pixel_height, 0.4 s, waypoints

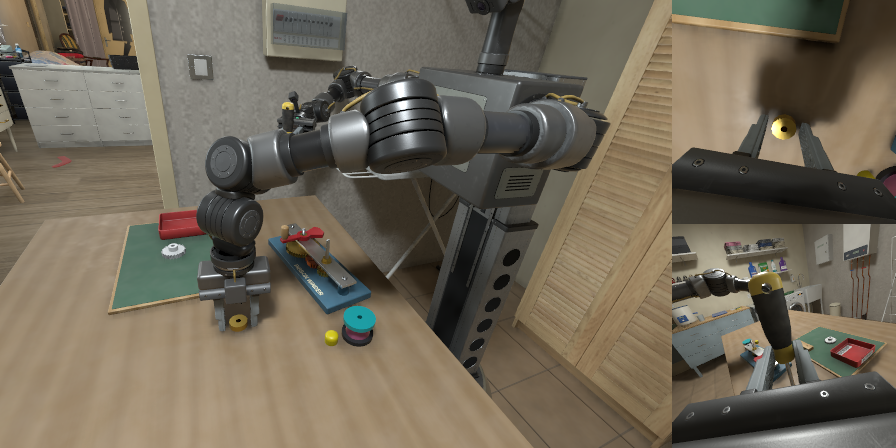R -119 235 961, -14 6 -99, -99 1 14, 26. L -140 446 444, 0 100 0, 96 0 28, 44. Base. Camera 462, 4 47 88, 100 -8 0

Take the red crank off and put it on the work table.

R287134228500500500474 L242303043500509500500 B500500500
